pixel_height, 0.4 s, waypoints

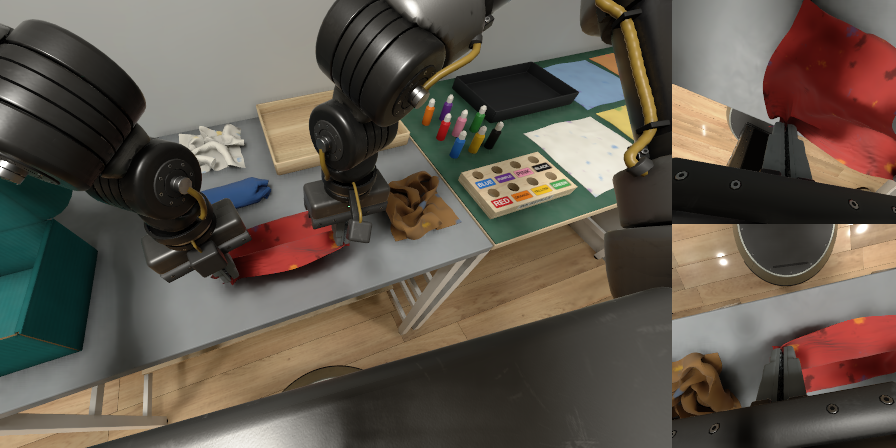R 10 396 252, -4 100 -3, -94 -5 -34, 2. L -166 394 186, 6 100 0, 84 -5 54, 2. Base. Head -14 55. Camera 513, 0 82 57, 100 0 0

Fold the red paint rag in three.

R333217119494500497502 L223250120494500498502 B500500500
